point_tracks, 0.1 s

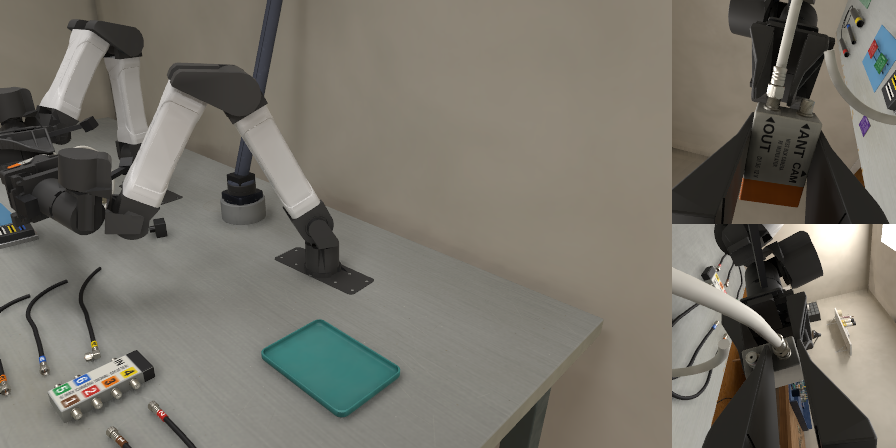R -500 -118 931, 54 37 -76, -3 -89 -45, 21. L -501 -92 909, -82 -34 46, -8 86 50, 44. Camera 495, 0 -91 -42
0: (43.2, 139.1, 1.022)
1: (54.3, 166.9, 0.940)
2: (48.0, 144.5, 0.921)
10: (85.4, 191.4, 0.853)
11: (47.4, 186.2, 0.925)
12: (40.1, 152.0, 0.893)

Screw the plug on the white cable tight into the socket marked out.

0: (43.2, 138.8, 1.022)
1: (54.1, 166.1, 0.939)
2: (47.9, 143.7, 0.921)
10: (85.4, 191.4, 0.853)
11: (47.1, 183.6, 0.923)
12: (40.9, 154.7, 0.896)
